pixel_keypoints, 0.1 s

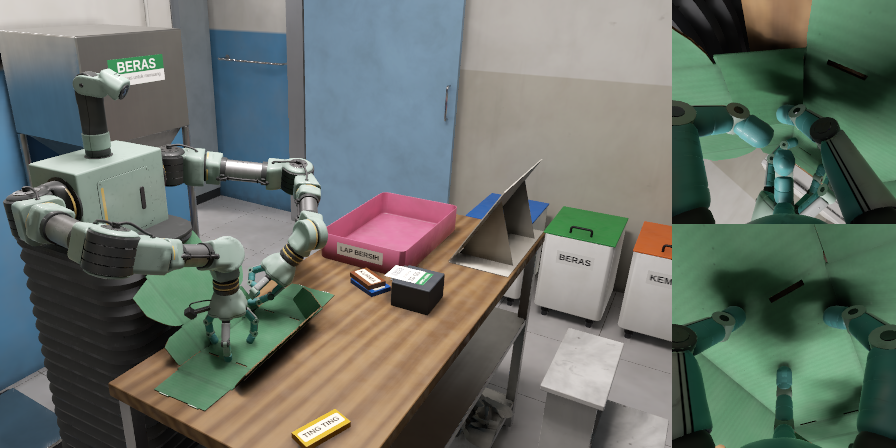R -252 289 1397, 0 92 38, -3 -38 92, 80, tips 0 -48 147, 42 24 146, -41 24 146. L -222 200 1530, -66 73 18, 73 57 37, 9, tips 0 1 147, 16 -10 109, -16 -9 108. Base. Camera 1664, 1 -93 -38

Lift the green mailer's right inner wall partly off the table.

R391626506391712500398670510t500496501i503511502m488503501 L458548503437604503430599504t500500500i500500500m500500500 B500500500
